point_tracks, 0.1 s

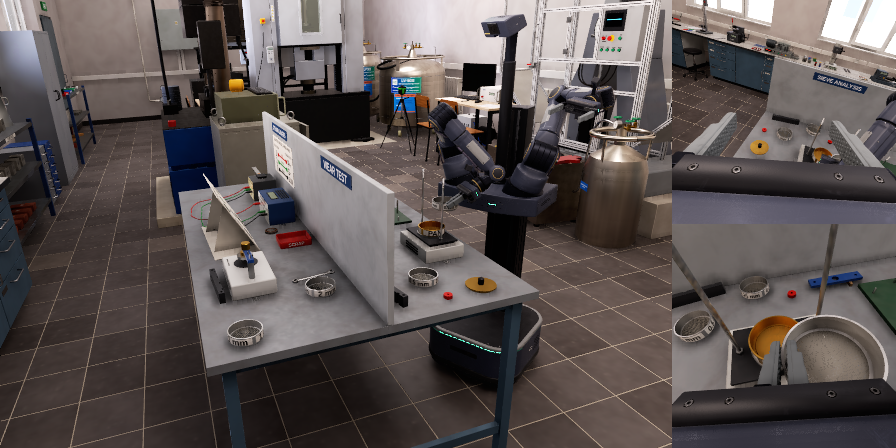R 459 -77 2002, -82 57 4, -19 -35 92, 7. L 831 -394 1781, -83 38 -40, -54 -39 75, 110. Base. Camera 848, -4 -93 -36
0: (472.6, 187.1, 1.997)
1: (449.3, 205.0, 1.990)
2: (446.7, 203.0, 2.015)
10: (585.7, 104.5, 1.829)
11: (549.3, 110.1, 1.830)
12: (581.1, 118.3, 1.733)
base: (0.000, 0.000, 0.000)

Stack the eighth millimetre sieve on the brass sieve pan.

0: (477.4, 189.2, 1.982)
1: (456.0, 208.3, 1.964)
2: (453.2, 206.8, 1.981)
10: (585.8, 104.5, 1.829)
11: (549.3, 110.1, 1.830)
12: (581.1, 118.3, 1.733)
